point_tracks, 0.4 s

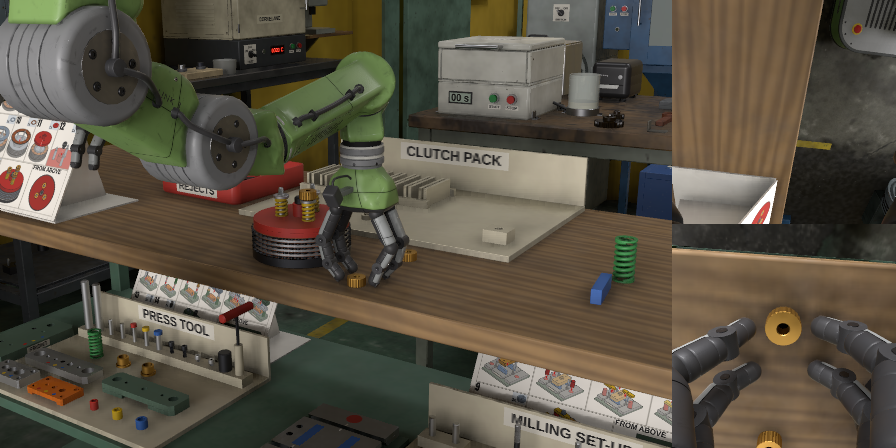R 37 64 1174, 1 96 27, -87 -12 47, 37, tips 19 -27 146, 18 27 146, -18 26 146, -18 -26 147. L -335 -107 1351, 2 96 27, -48 25 -84, 126, tips 18 91 135, 18 -91 136, -18 -90 136, -18 91 136. Base. Camera 1302, -2 -96 -28
0: (361.2, 184.8, 1.142)
1: (380.2, 272.1, 1.160)
2: (343.5, 266.1, 1.187)
3: (0.019, -0.027, 0.146)
4: (0.018, 0.027, 0.146)
5: (-0.018, 0.026, 0.146)
6: (-0.018, -0.026, 0.147)
10: (119.1, 80.5, 1.318)
11: (93.0, 164.8, 1.289)
12: (155.7, 148.1, 1.412)
13: (0.018, 0.091, 0.135)
14: (0.018, -0.091, 0.136)
15: (-0.018, -0.090, 0.136)
16: (-0.018, 0.091, 0.136)
base: (0.000, 0.000, 0.000)

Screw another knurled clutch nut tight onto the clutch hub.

0: (360.8, 186.8, 1.142)
1: (377.2, 273.5, 1.163)
2: (346.0, 268.4, 1.186)
3: (0.019, -0.020, 0.146)
4: (0.018, 0.020, 0.146)
5: (-0.018, 0.020, 0.146)
6: (-0.018, -0.019, 0.146)
10: (119.1, 80.6, 1.318)
11: (92.9, 164.9, 1.289)
12: (155.5, 148.3, 1.412)
14: (0.018, -0.091, 0.135)
16: (-0.018, 0.090, 0.135)
